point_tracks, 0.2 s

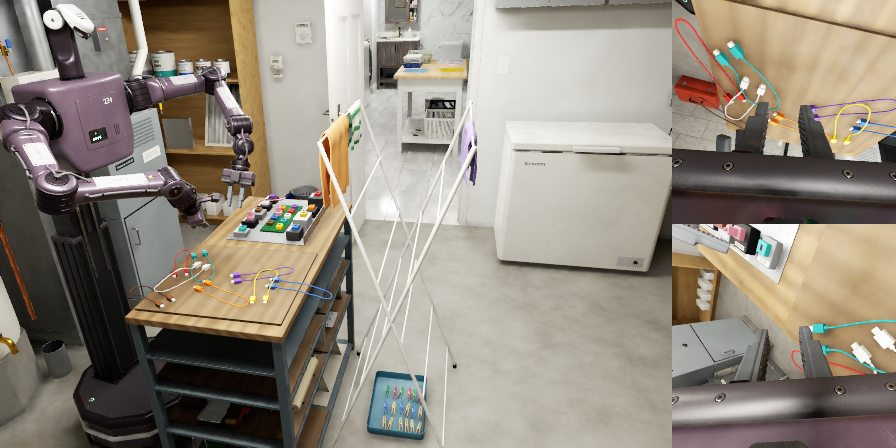R -451 -14 1643, 8 34 94, 31 89 -35, 29. L -363 -71 1723, -15 99 -2, 98 14 -11, 29. Base. Camera 848, -4 -90 -43
0: (190.4, 205.8, 1.530)
1: (201.5, 212.8, 1.651)
2: (204.5, 225.4, 1.634)
10: (238.7, 170.1, 1.724)
11: (240.2, 204.1, 1.720)
12: (227.1, 202.2, 1.725)
base: (0.000, 0.000, 0.000)

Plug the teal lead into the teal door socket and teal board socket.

0: (190.2, 208.4, 1.534)
1: (201.1, 214.8, 1.655)
2: (200.6, 228.1, 1.639)
10: (232.5, 171.5, 1.717)
11: (235.2, 205.8, 1.720)
12: (221.9, 204.0, 1.723)
